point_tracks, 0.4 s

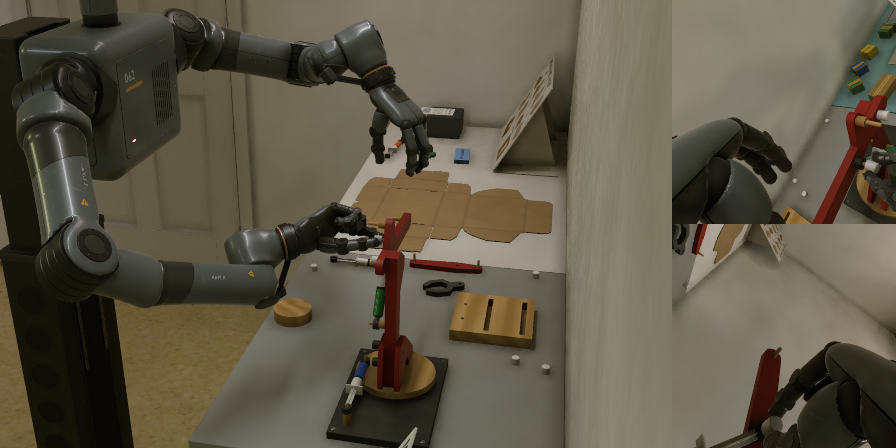R 65 22 1508, 96 11 -25, 26 -60 76, 3, tips 17 32 123, 25 58 125, 6 45 65, -13 42 58. L 110 -113 1540, 1 91 41, -72 -28 64, 62, tips 17 -7 124, 27 -86 125, 6 -86 125, -13 -40 66. Base. Camera 907, -1 -91 -41
0: (307.0, 228.0, 1.538)
1: (370.4, 239.5, 1.499)
2: (373.5, 231.4, 1.517)
3: (0.017, 0.032, 0.123)
4: (0.025, 0.058, 0.125)
5: (0.006, 0.045, 0.065)
6: (-0.013, 0.042, 0.058)
10: (397.1, 95.4, 1.491)
11: (378.8, 155.2, 1.566)
12: (413.6, 165.6, 1.514)
13: (0.017, -0.007, 0.124)
14: (0.027, -0.086, 0.125)
15: (0.006, -0.086, 0.125)
16: (-0.013, -0.040, 0.066)
base: (0.000, 0.000, 0.000)

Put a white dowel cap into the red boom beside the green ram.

0: (308.9, 228.3, 1.537)
1: (372.7, 239.2, 1.499)
2: (375.3, 232.3, 1.515)
3: (0.019, 0.039, 0.122)
4: (0.024, 0.051, 0.123)
6: (-0.013, 0.041, 0.059)
10: (397.2, 95.4, 1.491)
11: (378.8, 155.1, 1.567)
12: (413.8, 165.7, 1.514)
